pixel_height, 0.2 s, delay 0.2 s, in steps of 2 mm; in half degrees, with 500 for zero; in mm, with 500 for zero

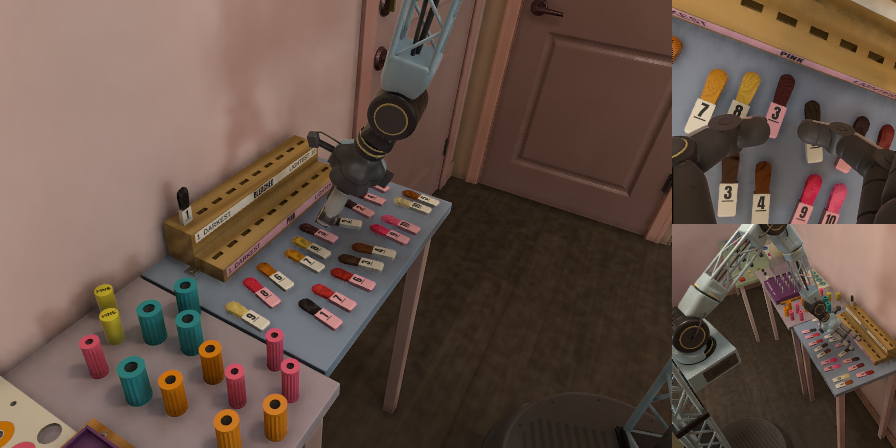R 12 587 837, -37 89 25, 27 -15 95, 23, tips 0 -24 158, 30 122 160, 0 22 160, -30 124 157. Camera 1464, 3 60 80, 100 -5 0

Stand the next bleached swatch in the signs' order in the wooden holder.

R339208423485495469500t500500500i500504496m500499500r500500500
